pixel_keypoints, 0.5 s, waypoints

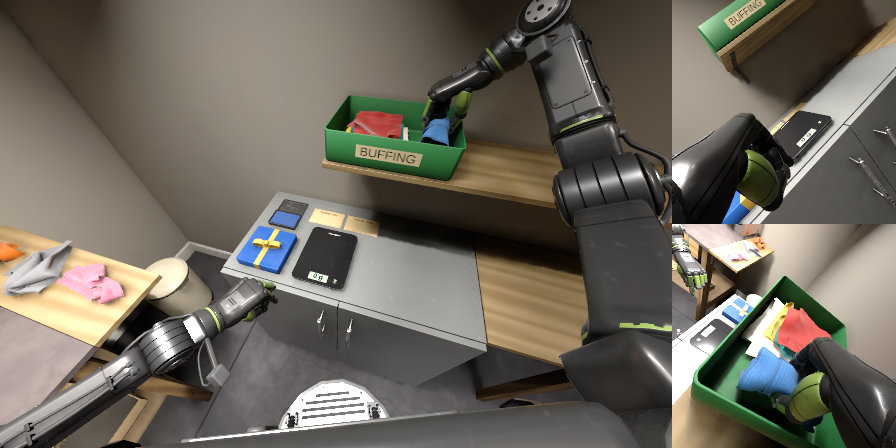R 229 -208 513, -2 69 72, -96 -22 19, 4, tips 16 33 123, 16 61 124, 7 45 63, -10 43 56, -22 41 51. L -159 194 566, 31 32 90, -56 82 -10, 0, tips 21 -44 81, 17 -48 125, 6 -43 74, -10 -40 66, -22 -39 60. Base. Camera 1443, 0 -67 -75

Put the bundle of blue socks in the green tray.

R608278520603368506595368508t500507498i501493498r500499500l500500500 L404612500434618500439608500t500500500i500501500m500500500r500500500l500500500 B500500500
